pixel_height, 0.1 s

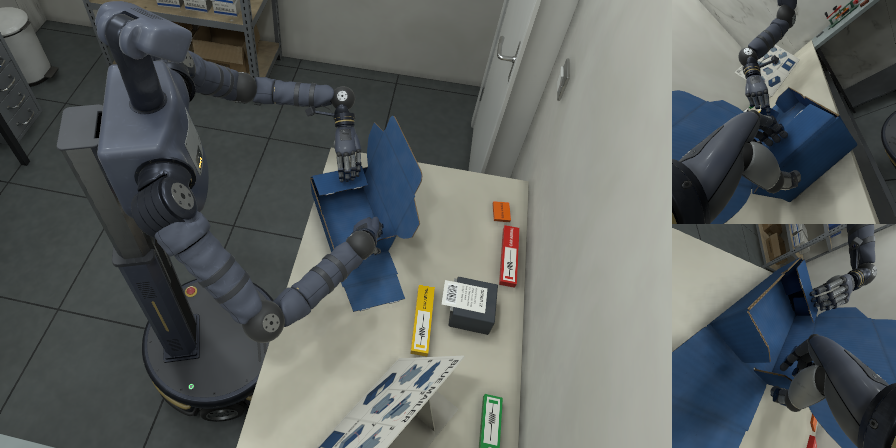R 123 1371 922, 48 87 13, -27 0 96, 16, tips 15 24 124, 15 67 126, 6 43 74, -10 40 66, -21 39 59. L 33 1350 1174, 4 95 -32, -7 33 94, 56, tips 15 -12 124, 21 -82 125, 4 -83 125, -12 -83 122, -27 -84 109. Base. Camera 1437, 1 81 59, 100 -1 0

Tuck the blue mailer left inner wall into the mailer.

R377242064500500500496t500504500i500498500m499500500r500500500l500500499 L341173071504499503485t500500500i500500500m500514500
